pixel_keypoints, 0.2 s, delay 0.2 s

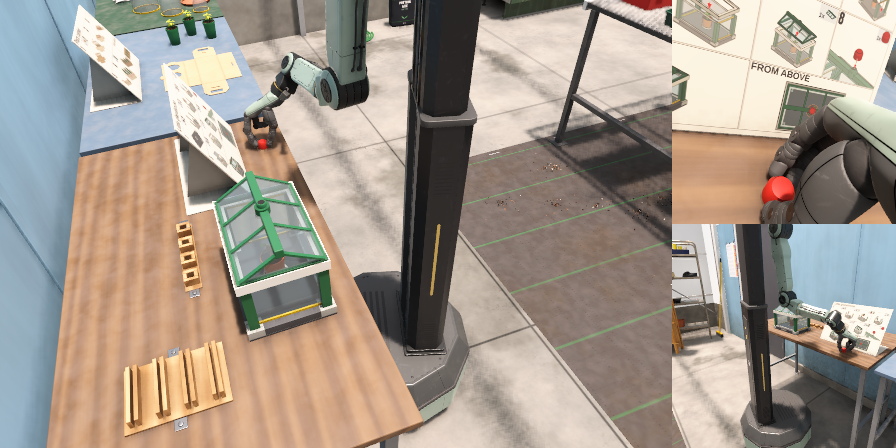R -238 -266 1560, 3 86 51, -98 -8 18, 23, tips 19 33 148, 31 75 150, 8 76 149, -13 48 76. Base. Camera 857, -6 -74 -67

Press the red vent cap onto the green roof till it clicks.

R420309488428365490420364488t502520495i498490497m500492497r500501495 B500500500
